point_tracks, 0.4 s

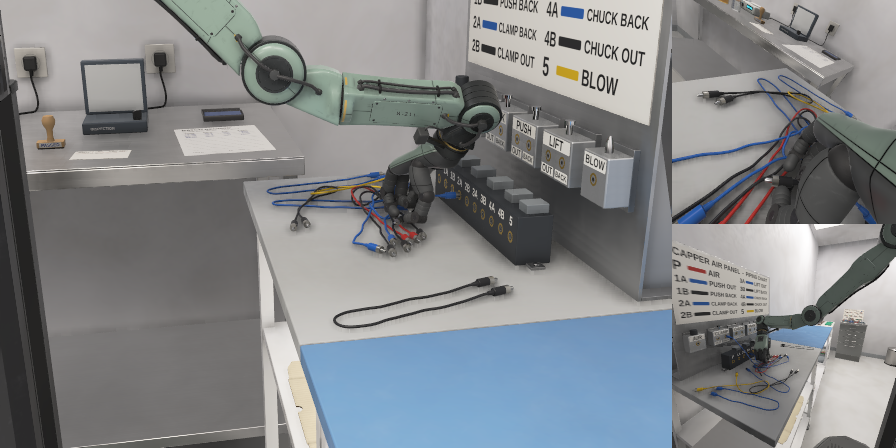R 121 -5 1493, -16 96 22, -50 -27 82, 11, tips 22 35 129, 24 78 131, 8 52 90, -13 48 80. Base. Camera 477, -1 -95 -32
0: (412.8, 155.9, 1.467)
1: (406.0, 222.7, 1.481)
2: (396.4, 218.2, 1.506)
3: (0.022, 0.035, 0.129)
4: (0.024, 0.078, 0.131)
5: (0.008, 0.052, 0.090)
6: (-0.013, 0.048, 0.080)
base: (0.000, 0.000, 0.000)

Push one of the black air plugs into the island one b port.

0: (412.8, 157.5, 1.468)
1: (406.1, 224.2, 1.482)
2: (396.5, 219.8, 1.507)
